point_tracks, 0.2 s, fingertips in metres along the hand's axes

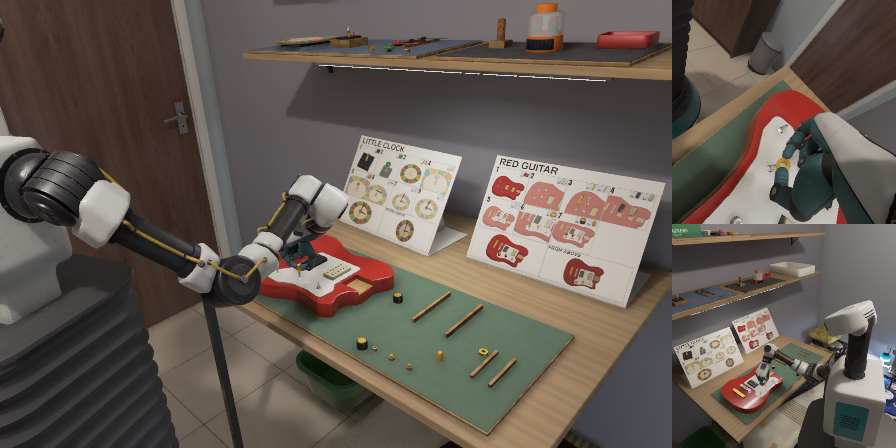R -93 117 1319, 8 91 41, -83 -17 53, 5, tips 18 32 106, 18 60 108, 7 45 63, -10 43 56, -22 41 51. Base. Camera 1504, -8 -91 -41
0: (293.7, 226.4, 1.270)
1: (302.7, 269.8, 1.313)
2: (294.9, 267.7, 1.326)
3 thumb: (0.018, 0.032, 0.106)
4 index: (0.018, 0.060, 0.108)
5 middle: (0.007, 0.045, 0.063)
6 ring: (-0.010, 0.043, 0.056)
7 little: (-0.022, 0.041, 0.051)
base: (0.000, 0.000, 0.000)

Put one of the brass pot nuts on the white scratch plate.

0: (293.3, 227.3, 1.268)
1: (301.5, 270.6, 1.312)
2: (295.3, 268.9, 1.323)
3 thumb: (0.018, 0.036, 0.104)
4 index: (0.019, 0.054, 0.105)
7 little: (-0.021, 0.041, 0.051)
